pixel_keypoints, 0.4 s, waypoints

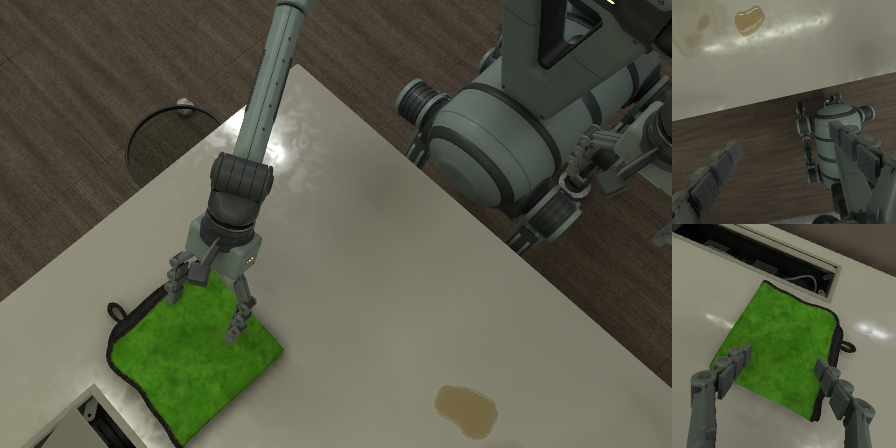R -188 127 964, -30 75 59, -84 -50 21, 90. L 341 -25 828, 0 38 93, -70 -66 27, 116. Camera 1009, 0 -38 -93

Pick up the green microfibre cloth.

R382568521396687519335625518 L820399500733415500823523500
